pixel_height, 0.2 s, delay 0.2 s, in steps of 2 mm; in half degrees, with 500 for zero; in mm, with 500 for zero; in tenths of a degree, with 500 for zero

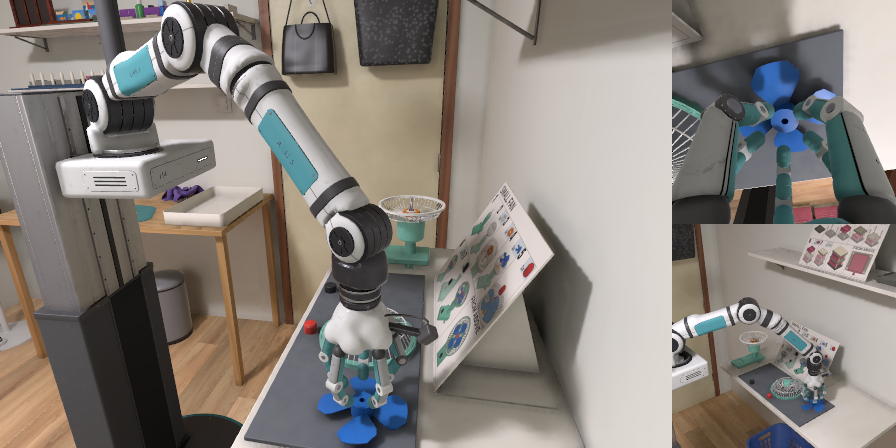R 25 449 522, 0 100 0, -98 0 -19, 46, tips 0 -31 147, 29 -10 147, 18 25 147, -18 25 146, -30 -9 146. Base. Camera 1405, -1 33 94, 100 3 0

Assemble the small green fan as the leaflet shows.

R361396467500500500491t500505500i495502500m497495499r503497500l504501500
